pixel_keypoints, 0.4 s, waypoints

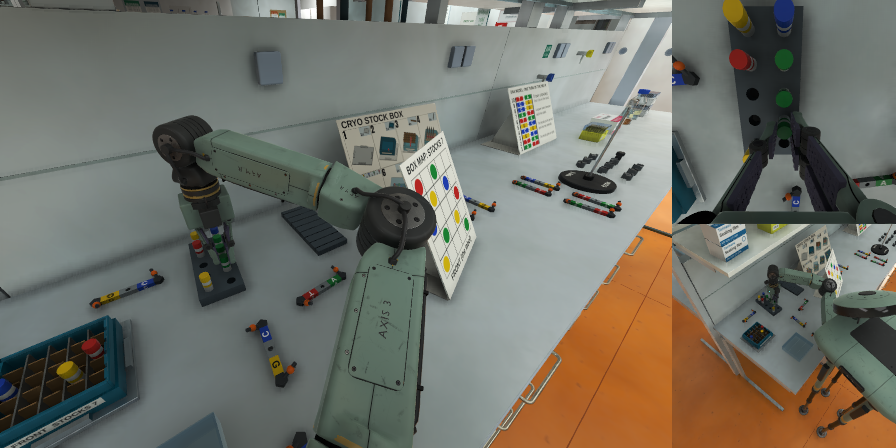R -247 64 578, 0 82 58, 87 -28 41, 16. Base. Camera 452, 0 -82 -57

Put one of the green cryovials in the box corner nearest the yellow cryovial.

R357437413366521425383514423 B500500500
